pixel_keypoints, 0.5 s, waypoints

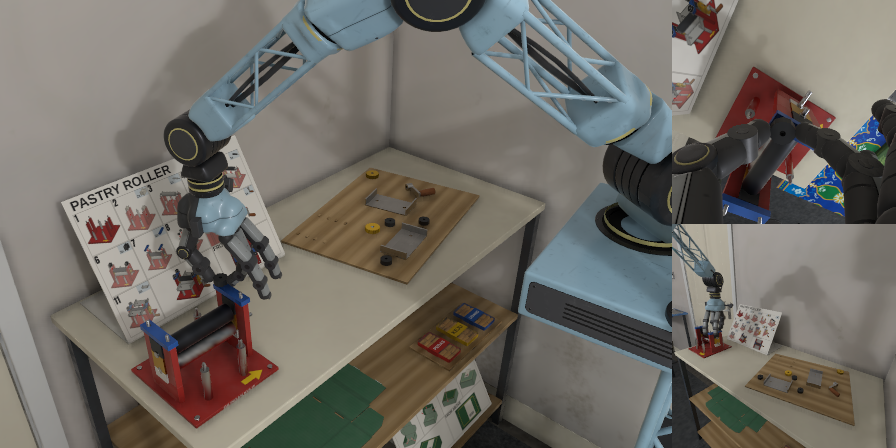R -211 91 1174, 3 85 53, 97 10 -22, 24, tips 0 -26 176, 30 95 176, 0 21 178, -30 95 176. Camera 1707, -1 -85 -52

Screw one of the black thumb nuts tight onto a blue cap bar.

R376490501372570501398575500t500496500i500500500m500504500r500500500
